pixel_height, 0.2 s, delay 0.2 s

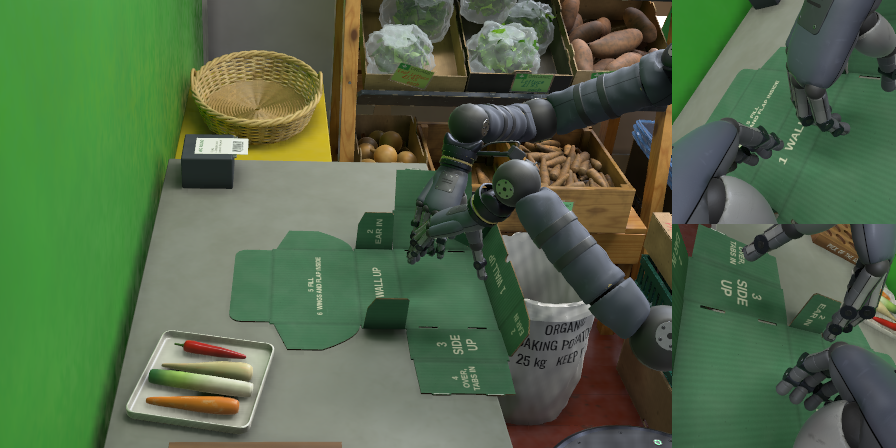R 245 874 1380, 3 100 5, -47 5 -88, 52, tips 15 14 124, 21 80 125, 4 81 125, -12 81 121, -27 83 109. L 239 839 1259, 5 100 1, 84 -4 -54, 96, tips 15 12 123, 21 -106 124, 4 -107 125, -13 -107 122, -27 -102 103. Base. Camera 954, 3 52 85, 100 -5 0

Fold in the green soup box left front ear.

R441270019500500500501t500500500i500500500m500500500r500500500 L503288102510506497500t500500500i500499499m500500500r500500500l500498499 B500500500
